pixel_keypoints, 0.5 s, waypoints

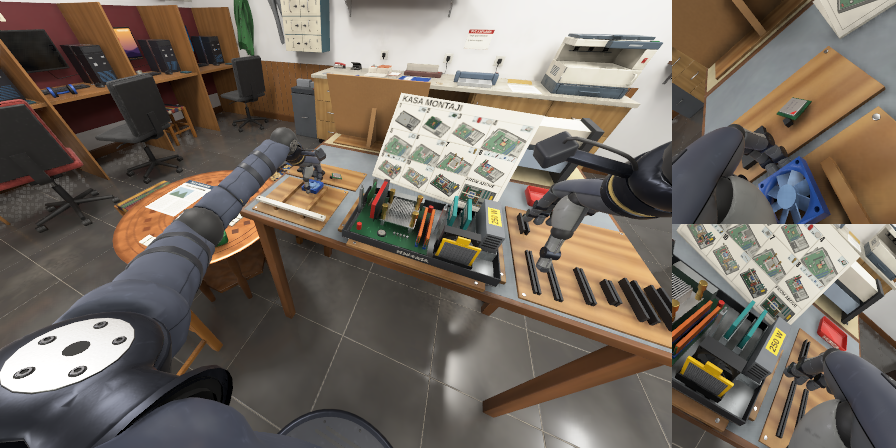R 332 23 368, 0 73 68, 44 -61 66, 96, tips 15 -12 123, 21 106 124, 4 106 125, -13 107 122, -28 104 102. L -83 -140 804, 1 73 68, -41 62 -66, 52, tips 15 -12 124, 24 -79 125, 7 -79 125, -10 -42 56, -21 -41 51. Base. Camera 1263, 0 -73 -68

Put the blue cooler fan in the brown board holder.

R757423501t500500500 L473393502470449496482432505t500504500i500495500m500496500r500500500l500500500 B500500500
